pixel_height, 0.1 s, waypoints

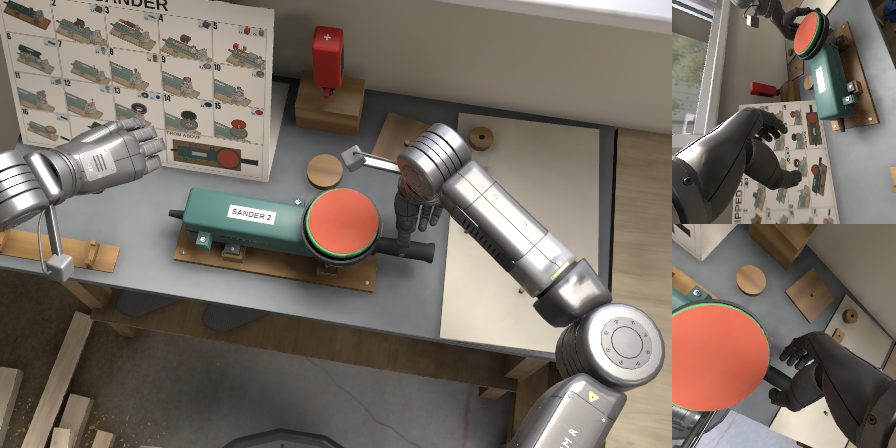R 106 1060 393, -9 83 -54, 13 55 82, 46, tips 15 16 124, 21 78 125, 4 77 125, -13 78 121, -27 79 110. L -284 921 441, -17 86 47, -94 0 -35, 63, tips 15 -8 124, 21 -86 126, 4 -86 126, -12 -86 121, -28 -88 109. Base. Camera 1143, 0 93 36, 100 0 0

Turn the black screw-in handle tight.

R418228123517492499501t500499501i500500500m500500500r500500501l501499500 L121165223500501500501t500500500m500500500r500499500l500500500 B500500500
